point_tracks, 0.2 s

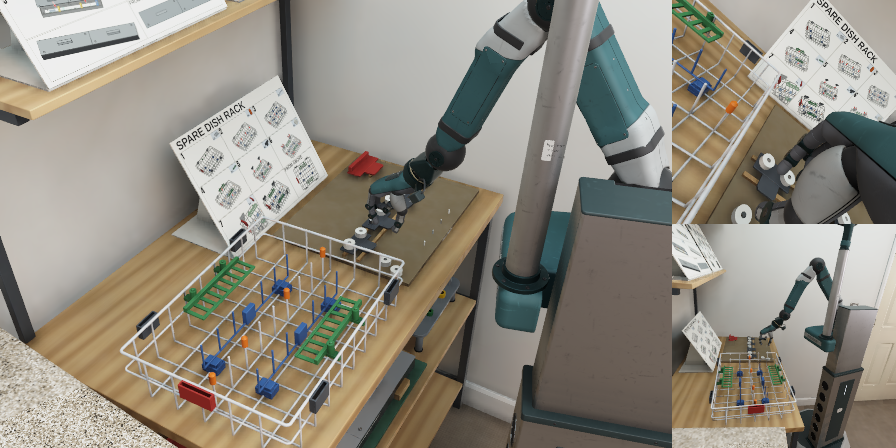R 105 -2 1466, -1 81 59, -81 -35 47, 20, tips 15 22 124, 15 71 126, 6 44 74. Base. Camera 998, 0 -81 -58
0: (387.1, 173.9, 1.396)
1: (392.4, 225.1, 1.457)
2: (376.3, 218.6, 1.476)
3: (0.015, 0.022, 0.124)
4: (0.015, 0.071, 0.126)
5: (0.006, 0.044, 0.074)
base: (0.000, 0.000, 0.000)

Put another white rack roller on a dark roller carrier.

0: (387.2, 173.9, 1.395)
1: (392.5, 225.2, 1.456)
2: (376.3, 218.6, 1.475)
4: (0.015, 0.071, 0.125)
5: (0.006, 0.044, 0.075)
base: (0.047, -0.001, -0.058)
